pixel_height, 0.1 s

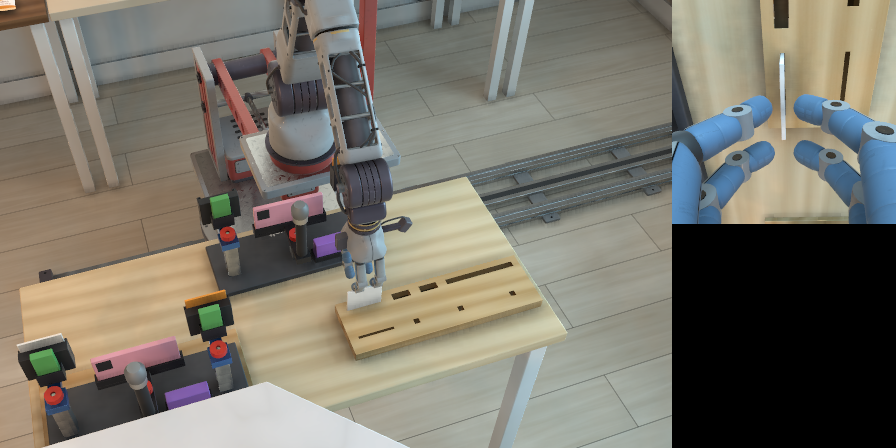R 50 1193 950, 0 100 0, 33 0 -94, 14, tips 18 -15 146, 18 15 146, -18 15 146, -18 -15 146. Base. Camera 1311, 0 74 67, 100 0 0

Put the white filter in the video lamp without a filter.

R364283093499500501499t501500500i500500499m500500500r500500500 B500500500
